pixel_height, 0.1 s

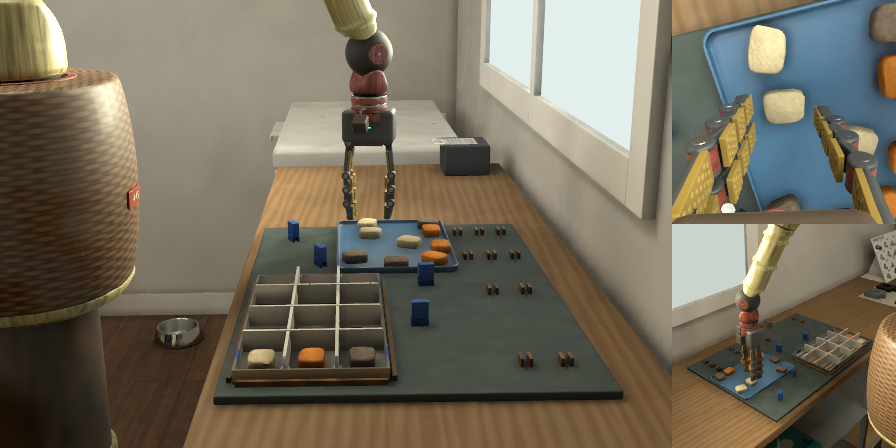R 53 413 1528, 0 100 0, 98 0 -18, 52. Camera 487, -1 28 96, 100 2 0

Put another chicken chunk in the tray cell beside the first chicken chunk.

R369215056500499499500
